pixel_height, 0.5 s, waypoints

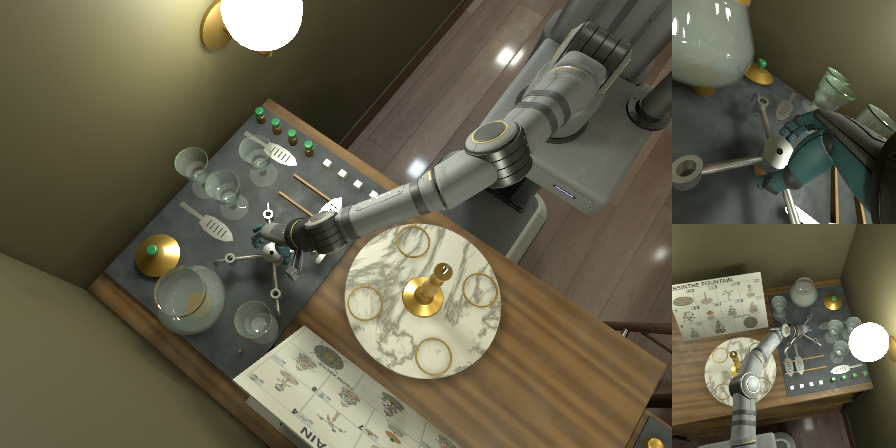R -138 984 296, -16 97 -20, -79 0 61, 60, tips 12 3 104, 20 76 105, 5 76 105. Base. Camera 1044, 0 94 34, 100 0 0

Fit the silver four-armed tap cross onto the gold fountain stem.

R271251060500500500483t500509500i500490500m500492500 B500500500
